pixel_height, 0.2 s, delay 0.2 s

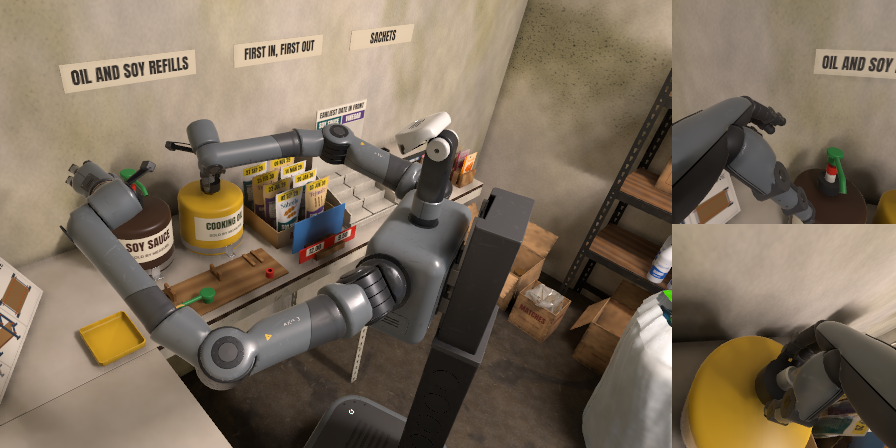R -286 751 1237, -1 100 0, 6 0 100, 50, tips 16 13 123, 26 79 125, 6 79 125, -13 42 57. L -434 592 927, -3 65 76, 90 35 -26, 96, tips 17 13 122, 29 -106 123, 6 -107 125, -18 -107 121. Base. Camera 957, 6 57 82, 99 -11 0

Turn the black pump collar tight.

R209180207500496500500t500499500i500501500m500501500r500499500 L109182365 B500500500
